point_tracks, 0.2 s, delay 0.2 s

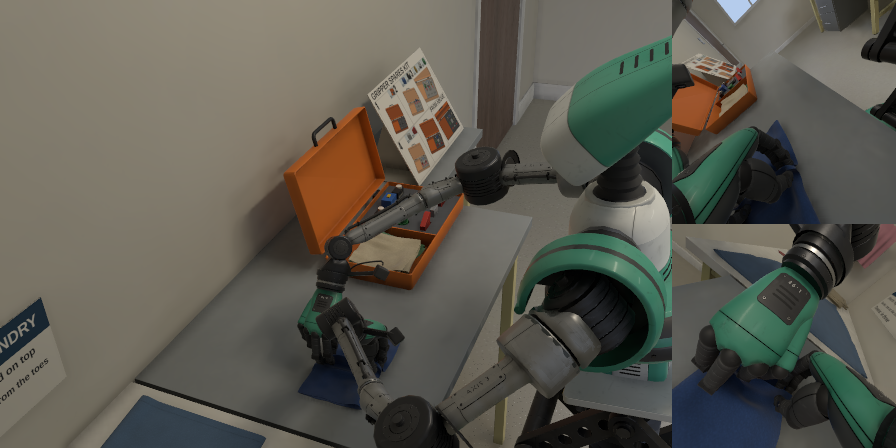R -12 268 1548, 7 86 51, -42 49 -77, 0, tips 17 41 122, 23 56 124, 6 55 124, -10 43 56, -22 42 51. L 76 284 1511, 7 85 52, -43 49 -76, 1, tips 15 -42 122, 23 -58 125, 6 -58 124, -10 -43 56, -22 -42 51. Base. Camera 1838, -6 -86 -51
0: (324.5, 307.6, 1.487)
1: (331.0, 351.7, 1.556)
2: (326.8, 357.9, 1.540)
3: (0.017, 0.041, 0.122)
4: (0.023, 0.056, 0.124)
5: (0.006, 0.055, 0.124)
6: (-0.010, 0.043, 0.056)
7: (-0.022, 0.042, 0.051)
10: (370.5, 318.1, 1.449)
11: (371.1, 369.1, 1.503)
12: (375.2, 362.4, 1.519)
13: (0.015, -0.042, 0.122)
14: (0.023, -0.058, 0.125)
15: (0.006, -0.058, 0.124)
16: (-0.010, -0.043, 0.056)
17: (-0.022, -0.042, 0.051)
base: (0.000, 0.000, 0.000)

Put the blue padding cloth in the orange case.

0: (323.7, 301.2, 1.479)
1: (330.3, 345.9, 1.548)
2: (326.0, 352.0, 1.532)
3: (0.017, 0.051, 0.118)
4: (0.022, 0.050, 0.122)
5: (0.006, 0.051, 0.122)
7: (-0.021, 0.042, 0.051)
10: (370.0, 311.9, 1.442)
11: (370.6, 363.4, 1.496)
12: (374.6, 357.0, 1.511)
13: (0.016, -0.053, 0.118)
14: (0.022, -0.050, 0.122)
15: (0.006, -0.051, 0.121)
16: (-0.011, -0.042, 0.056)
17: (-0.021, -0.042, 0.051)
